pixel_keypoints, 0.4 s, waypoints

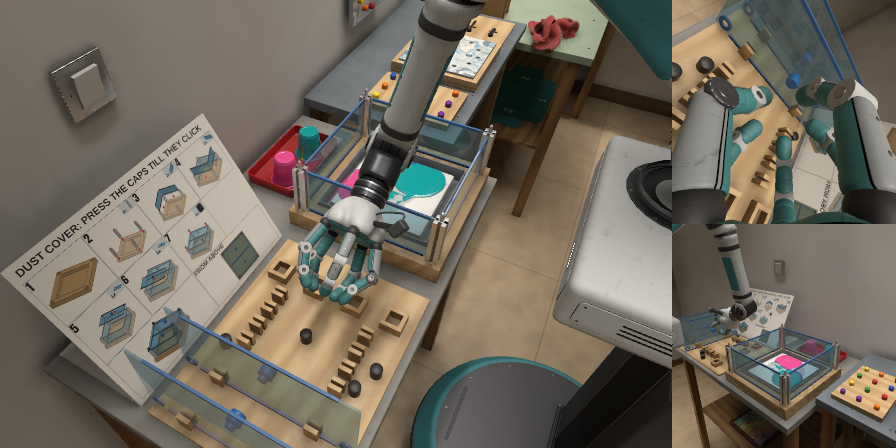R -16 99 763, -42 89 -16, -88 -36 32, 46, tips 0 -31 147, 30 -10 147, 18 25 147, -18 25 147, -30 -10 147. Base. Camera 777, 0 -68 -73

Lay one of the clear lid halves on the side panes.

R479596535458704496425677495t500500500i501500500m500500500r501499500l499500500 B500500500
